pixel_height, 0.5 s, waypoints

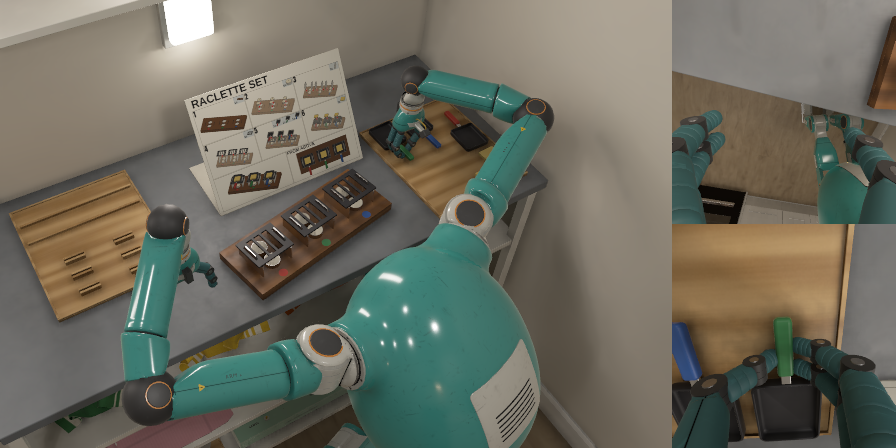R 241 1405 1459, -1 100 1, -83 0 -55, 10, tips 0 -13 145, 12 14 146, -12 14 146. L -251 1263 860, 2 100 0, 73 -1 68, 115, tips 0 67 145, 12 -66 146, -12 -65 146. Base. Camera 1431, 3 76 65, 100 -4 0

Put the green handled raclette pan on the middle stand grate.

R404143044500500500490t500527485i500478489m500480491 L184299167500500500501t500500500i500500500m500500500 B500500500
